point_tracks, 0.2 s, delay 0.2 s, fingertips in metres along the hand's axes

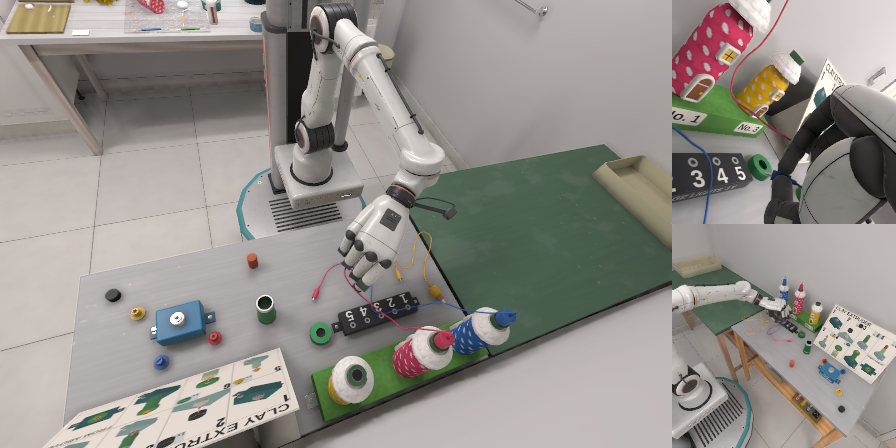R 48 128 664, -43 73 53, -32 43 -85, 0, tips 25 52 155, 26 77 157, 9 64 89, -15 61 80, -31 59 72. Base. Camera 698, 13 -57 -81
0: (384.5, 242.8, 0.601)
1: (357.7, 278.0, 0.672)
2: (355.4, 283.3, 0.655)
3 thumb: (0.025, 0.052, 0.155)
4 index: (0.026, 0.077, 0.157)
5 middle: (0.009, 0.064, 0.089)
6 ring: (-0.015, 0.061, 0.080)
7 little: (-0.031, 0.059, 0.072)
base: (0.000, 0.000, 0.000)

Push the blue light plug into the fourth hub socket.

0: (393.3, 251.9, 0.599)
1: (356.1, 284.1, 0.659)
2: (355.9, 290.3, 0.642)
3 thumb: (0.026, 0.060, 0.152)
4 index: (0.027, 0.069, 0.153)
6 ring: (-0.014, 0.061, 0.080)
7 little: (-0.031, 0.059, 0.073)
